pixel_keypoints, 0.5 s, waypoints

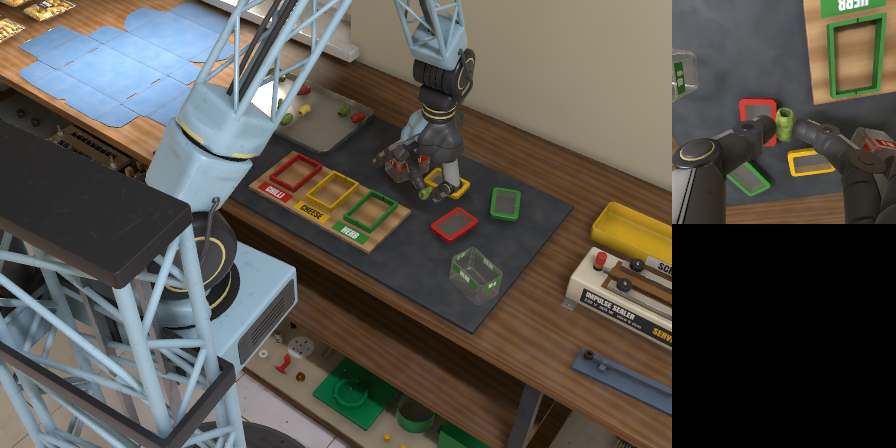R 180 -70 1487, -1 71 71, -63 -55 54, 16, tips 0 -20 176, 30 116 164, 0 19 178, -30 117 163. Base. Camera 1119, 0 -71 -70

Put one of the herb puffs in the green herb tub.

R643440434640520439628505438t500502499i500500500m500497499r500500500 B500500500
